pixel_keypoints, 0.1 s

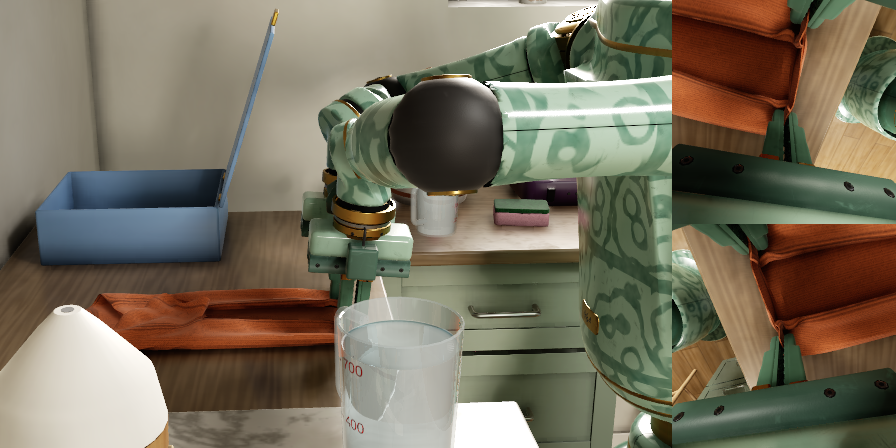R 6 84 1191, -8 97 24, -99 -7 -9, 4. L 17 116 1092, -9 93 36, 99 6 9, 4. Base. Camera 460, 0 -95 -31

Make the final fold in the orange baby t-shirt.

R522453499520594499504591500 L535499499531645499514643499
